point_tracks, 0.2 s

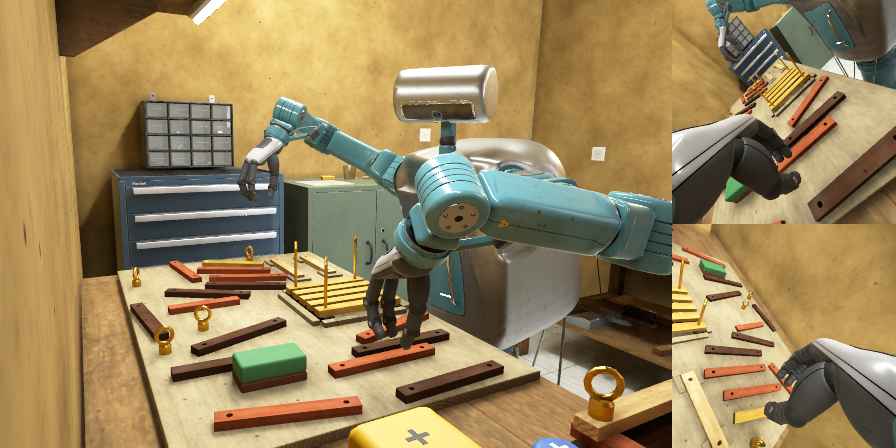R -178 -70 1179, -2 99 17, -67 11 -73, 36, tips 15 21 124, 22 72 126, 4 72 126. L 81 145 648, -2 99 17, 47 16 -87, 24, tips 16 -30 123, 21 -66 124, 4 -71 125. Base. Camera 338, 1 -98 -18
0: (260.2, 142.7, 1.159)
1: (269.7, 192.8, 1.200)
2: (251.3, 194.4, 1.159)
3: (0.015, 0.021, 0.124)
4: (0.022, 0.072, 0.126)
5: (0.004, 0.072, 0.126)
10: (400.2, 243.9, 0.628)
11: (406.4, 339.4, 0.629)
12: (386.9, 327.4, 0.668)
13: (0.016, -0.030, 0.123)
14: (0.021, -0.066, 0.124)
15: (0.004, -0.071, 0.125)
base: (0.000, 0.000, 0.000)

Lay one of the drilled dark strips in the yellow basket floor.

0: (260.1, 142.8, 1.159)
1: (269.6, 192.8, 1.200)
2: (251.1, 194.5, 1.159)
3: (0.015, 0.021, 0.125)
4: (0.022, 0.073, 0.126)
10: (444.2, 250.6, 0.625)
11: (453.4, 347.7, 0.624)
12: (426.0, 332.6, 0.670)
13: (0.015, -0.023, 0.124)
14: (0.021, -0.071, 0.125)
15: (0.004, -0.072, 0.126)
